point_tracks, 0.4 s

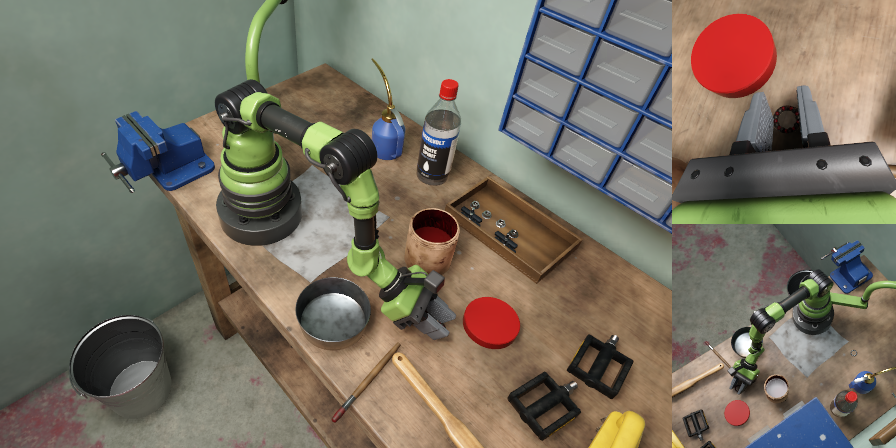R 184 175 882, 75 65 15, -46 66 -60, 27. Camera 795, 0 -67 -74
0: (389.9, 279.5, 0.864)
1: (444.0, 312.3, 0.896)
2: (435.1, 333.3, 0.868)

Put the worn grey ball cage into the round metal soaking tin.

0: (387.7, 274.5, 0.857)
1: (439.8, 313.7, 0.881)
2: (435.9, 322.5, 0.869)
